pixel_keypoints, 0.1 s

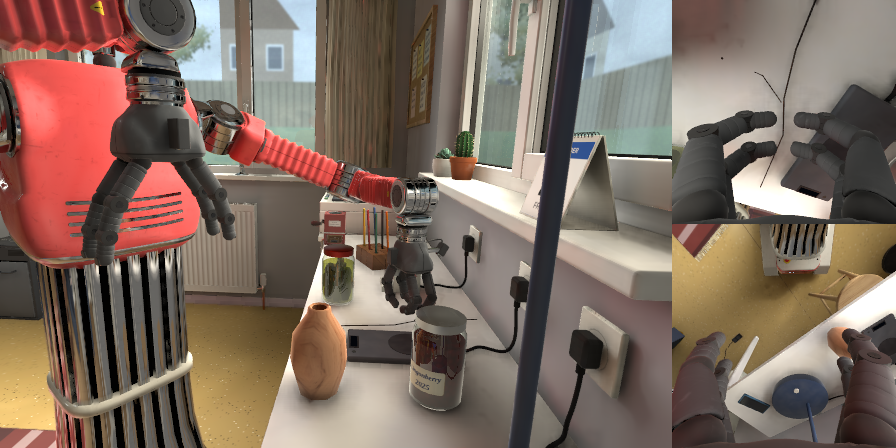R -200 16 456, -2 98 20, 64 -14 75, 126, tips 18 -74 147, 18 74 147, -18 74 147, -18 -74 147. L 146 177 798, -2 98 20, 38 19 -90, 16, tips 18 17 131, 18 -15 131, -18 -15 131, -18 15 131. Camera 363, 2 -98 -20

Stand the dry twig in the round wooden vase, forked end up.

R323360501262534501383502500 L573542500573629503566621496t500500499i500501500m500501500r500499500
